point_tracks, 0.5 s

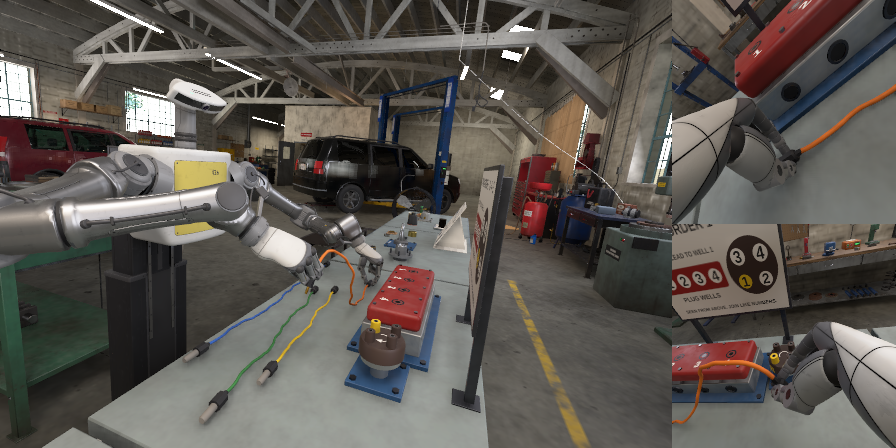R -55 109 721, 29 64 71, 83 20 -52, 2, tips 17 38 133, 17 63 134, 7 49 68, -11 47 60. L 128 220 1258, -5 97 25, -93 -14 35, 2, tips 17 -38 133, 18 -63 134, 7 -49 67, -11 -46 60. Base. Camera 461, 8 -98 -18
0: (288.4, 240.1, 0.636)
1: (306.1, 271.6, 0.727)
2: (314.0, 274.4, 0.716)
3: (0.017, 0.038, 0.133)
4: (0.017, 0.063, 0.134)
5: (0.007, 0.049, 0.068)
6: (-0.011, 0.047, 0.060)
10: (371.1, 251.0, 1.228)
11: (365.8, 280.2, 1.262)
12: (371.3, 281.4, 1.254)
13: (0.017, -0.038, 0.133)
14: (0.018, -0.063, 0.134)
15: (0.007, -0.049, 0.067)
16: (-0.011, -0.046, 0.060)
base: (0.000, 0.000, 0.000)

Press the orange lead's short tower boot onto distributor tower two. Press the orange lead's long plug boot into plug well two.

0: (288.6, 240.4, 0.635)
1: (306.5, 271.7, 0.727)
2: (313.8, 274.3, 0.716)
3: (0.018, 0.066, 0.121)
4: (0.023, 0.036, 0.121)
5: (0.007, 0.048, 0.068)
10: (371.3, 251.2, 1.228)
11: (366.2, 280.5, 1.261)
12: (371.2, 281.5, 1.254)
13: (0.020, -0.066, 0.121)
14: (0.023, -0.036, 0.121)
15: (0.007, -0.049, 0.068)
16: (-0.011, -0.045, 0.061)
